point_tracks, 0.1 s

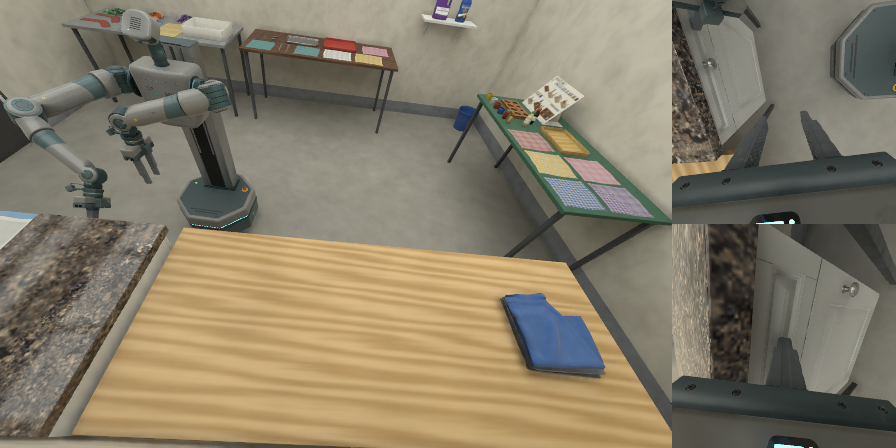R -1077 46 1094, -10 99 7, -5 -8 100, 0. L -821 -213 1106, -12 69 72, 2 -72 69, 56. Base. Camera 1752, 11 -63 -77
0: (92.0, 206.3, 1.085)
1: (89.2, 233.7, 1.084)
2: (93.4, 233.1, 1.104)
10: (139.2, 151.4, 1.020)
11: (155.7, 170.6, 1.132)
12: (146.6, 180.5, 1.080)
base: (0.000, 0.000, 0.000)

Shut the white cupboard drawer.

0: (92.0, 206.3, 1.086)
1: (88.9, 233.7, 1.083)
2: (93.6, 233.1, 1.105)
10: (139.1, 151.8, 1.020)
11: (155.7, 170.9, 1.132)
12: (146.6, 180.9, 1.080)
